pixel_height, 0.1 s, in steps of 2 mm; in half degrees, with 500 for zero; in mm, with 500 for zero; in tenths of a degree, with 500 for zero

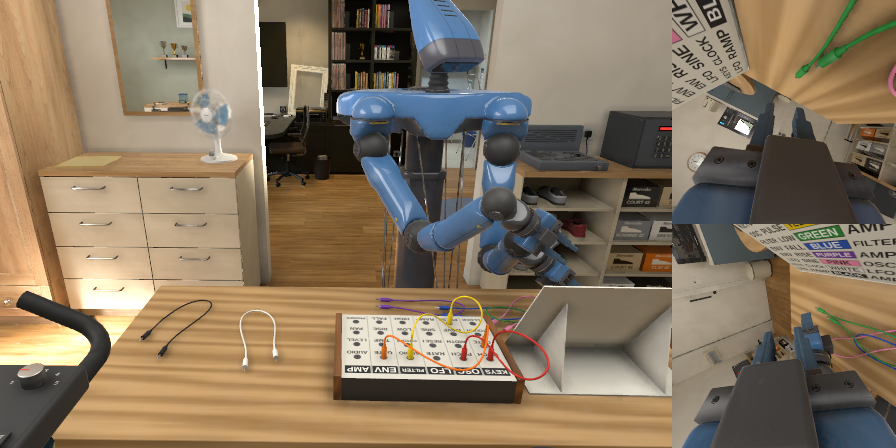R 547 424 948, 81 57 9, -56 82 -12, 28. L 655 582 1026, 77 62 -16, -5 30 95, 28. Base. Camera 1469, 0 35 94, 100 -1 0

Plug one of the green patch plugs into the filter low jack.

R556245532527512491500 L564298437522513482500 B500500500
